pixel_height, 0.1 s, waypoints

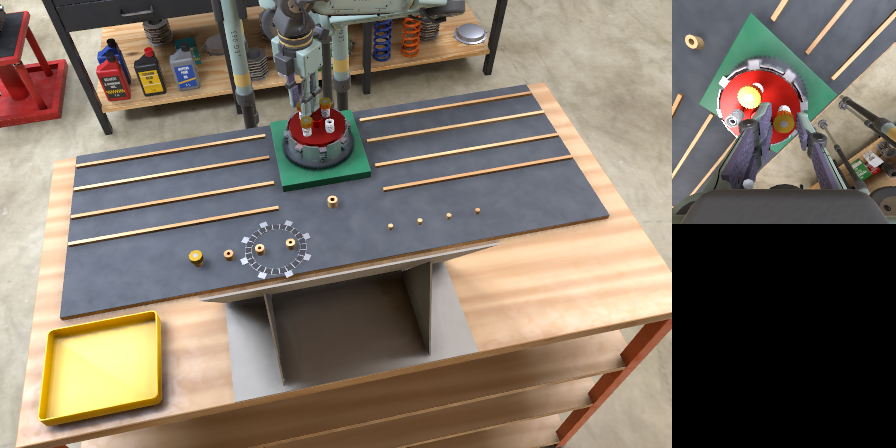R -93 785 928, 0 100 0, -78 0 63, 30. Base. Camera 926, -2 79 61, 100 3 0

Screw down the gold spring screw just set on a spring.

R301101141500500500500 B500500500
